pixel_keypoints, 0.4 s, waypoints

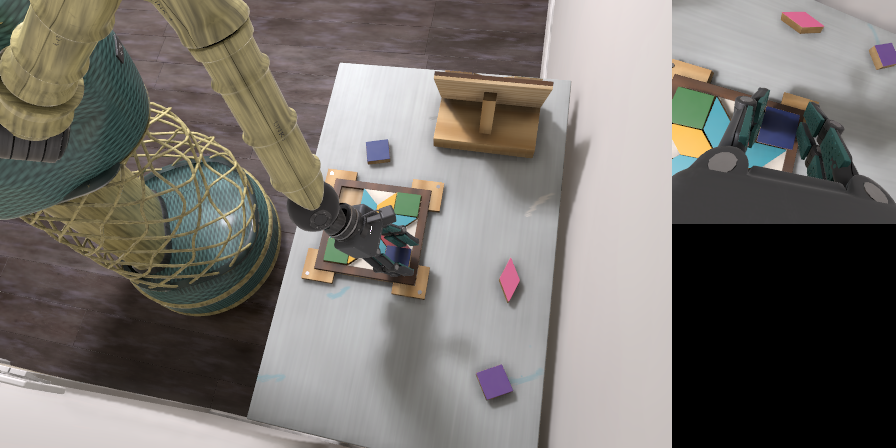R 122 59 1064, 69 39 61, -22 92 -34, 48. Camera 1077, -17 -37 -91

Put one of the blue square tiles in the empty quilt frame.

R521509510565523508560566511
